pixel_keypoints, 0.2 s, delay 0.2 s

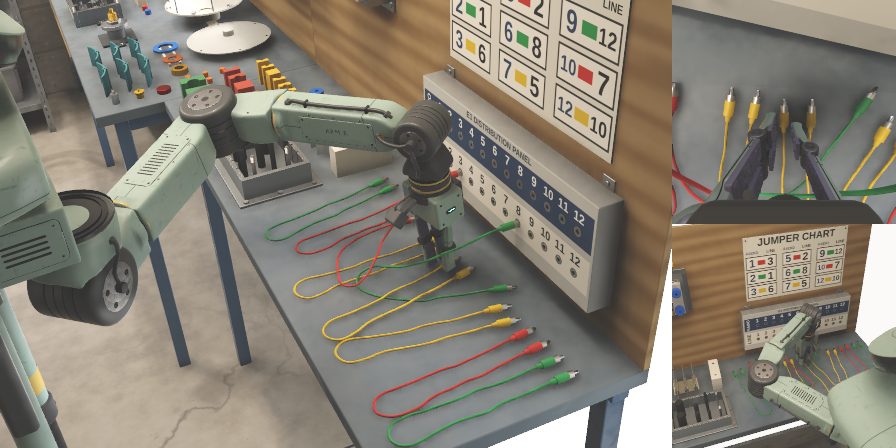R 173 53 1322, 19 76 62, 56 43 -71, 18. Base. Camera 829, -9 -82 -56

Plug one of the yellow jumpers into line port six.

R595468504
